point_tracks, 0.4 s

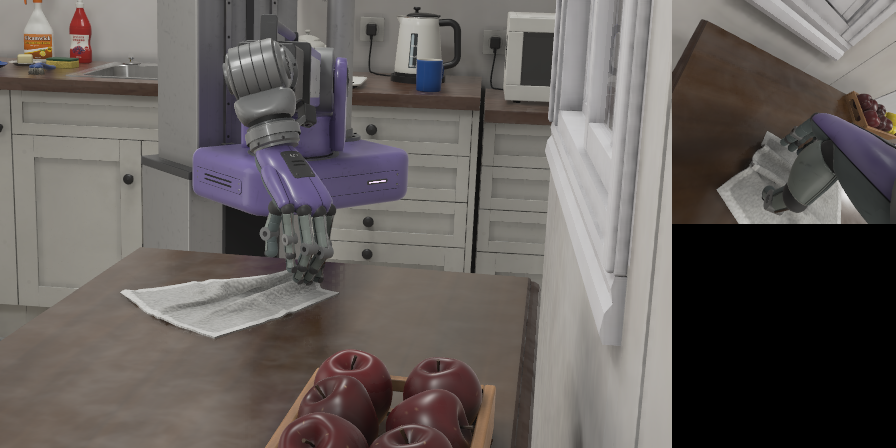R -51 42 1345, -22 92 32, 69 38 -62, 61, tips 15 9 122, 21 86 123, 4 86 123, -13 87 119, -27 86 105. Camera 1299, 3 -97 -23
0: (314.0, 164.6, 1.306)
1: (270.4, 245.1, 1.370)
2: (315.7, 272.1, 1.320)
3: (0.015, 0.009, 0.122)
4: (0.021, 0.086, 0.123)
5: (0.004, 0.086, 0.123)
6: (-0.013, 0.087, 0.119)
7: (-0.027, 0.086, 0.105)

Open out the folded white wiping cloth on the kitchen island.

0: (313.1, 180.5, 1.311)
1: (269.6, 260.0, 1.375)
2: (314.9, 287.6, 1.324)
7: (-0.027, 0.088, 0.105)
